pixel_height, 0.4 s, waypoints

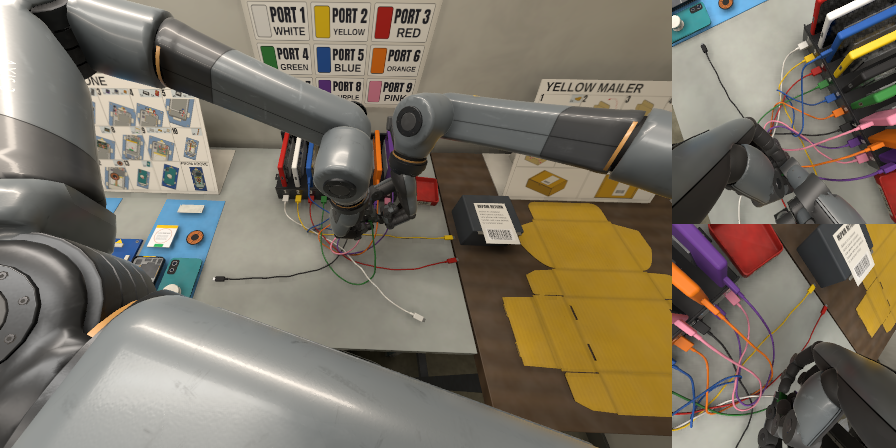R 75 450 298, -70 68 -24, 72 66 -21, 2, tips 18 33 108, 25 56 110, 6 45 63, -14 43 56. L 71 443 292, 70 68 21, 68 -73 6, 1, tips 16 -37 124, 24 -56 126, 6 -54 124, -13 -40 60. Base. Head 18 58. Camera 576, 0 84 54, 100 0 0

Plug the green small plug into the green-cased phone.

R369218126500500500508t500494500i501508500m500499502r500499502 L369219133500500500499t502489497i499510497m500504498r500499497 B500500500 E500500
